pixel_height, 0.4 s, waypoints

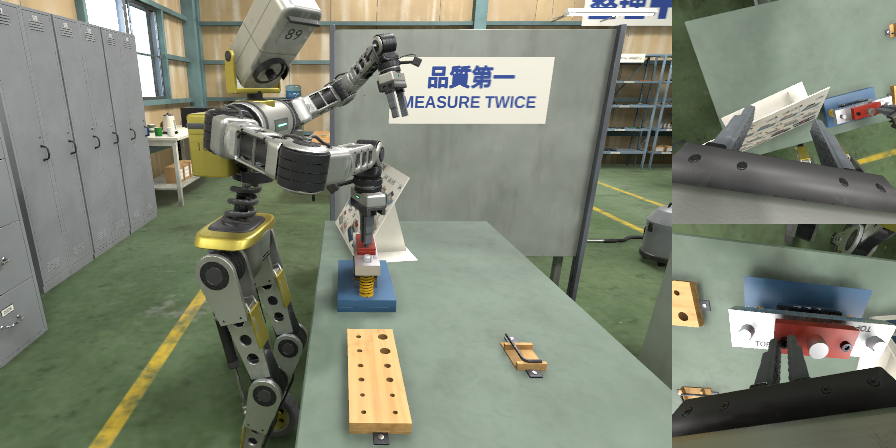R 75 350 996, 0 100 1, -31 0 95, 10. L 199 71 1370, 26 96 -14, -46 -1 -89, 74. Base. Camera 509, 0 30 95, 100 0 0

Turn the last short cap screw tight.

R366237159500600500490 L399112439501500501500 B500500500
